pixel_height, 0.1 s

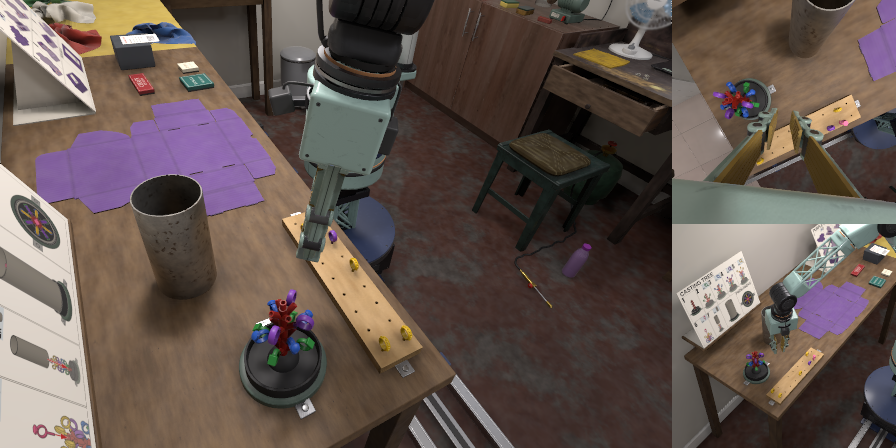R 0 409 418, -15 99 0, 8 1 100, 26. Base. Camera 579, 6 67 74, 100 -8 0

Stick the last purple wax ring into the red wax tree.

R316231160502517505500 B500500500
